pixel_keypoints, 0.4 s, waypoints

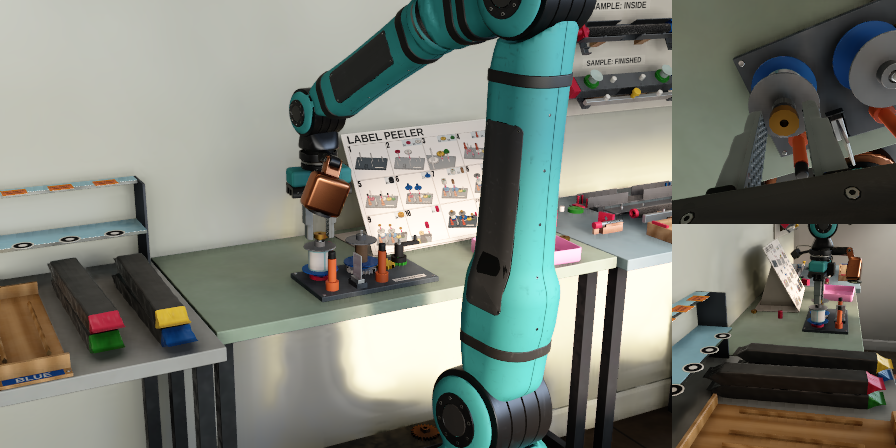R -30 14 1607, 1 96 29, 95 -10 30, 29. Camera 568, -1 -96 -28

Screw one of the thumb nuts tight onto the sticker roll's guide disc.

R482415500470512500495508501
